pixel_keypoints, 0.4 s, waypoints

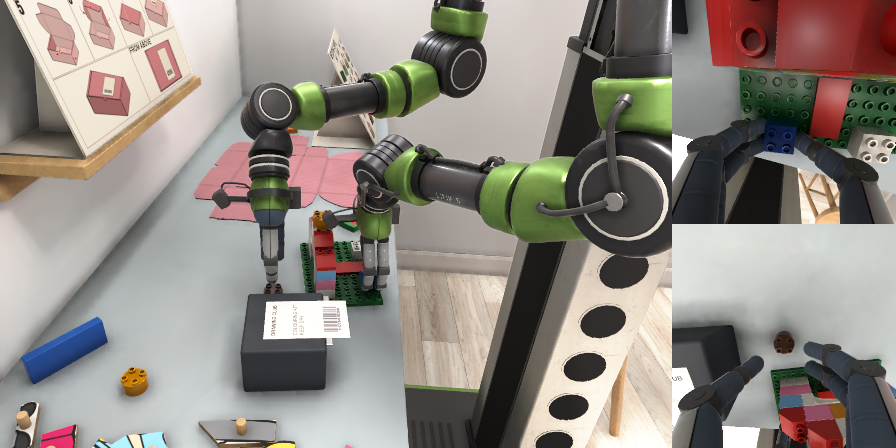R -103 62 794, -4 86 50, -9 -50 86, 43, tips 0 -31 145, 12 30 147, -12 30 147. L 59 89 858, -3 89 46, -11 -45 88, 25, tips 0 17 142, 12 -25 146, -12 -25 146. Base. Camera 1281, 3 -86 -50

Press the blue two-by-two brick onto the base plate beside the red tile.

R433456500435574497436538502t500500500i500499500m500500500 L538484497531568491535583506t500479491i500522493m500523493 B500500500
